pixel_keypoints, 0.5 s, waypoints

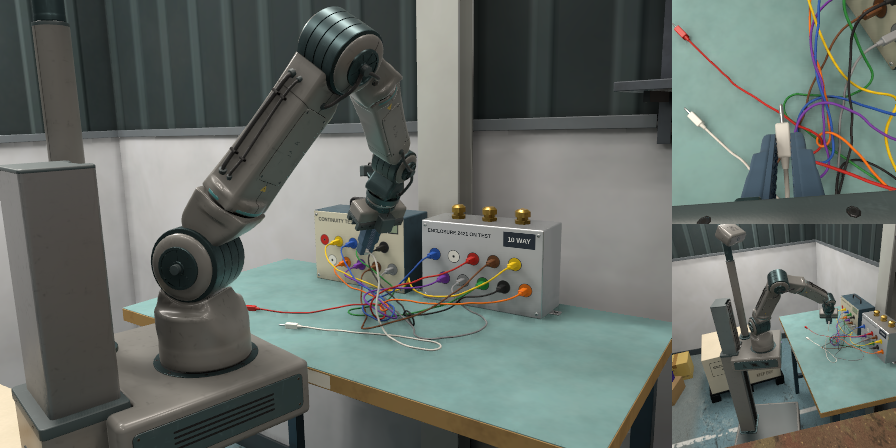R 64 51 1258, -22 78 59, 88 -11 47, 11. Base. Camera 450, -4 -98 -18

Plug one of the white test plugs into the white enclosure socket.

R568465517563528527572528514 B500500500
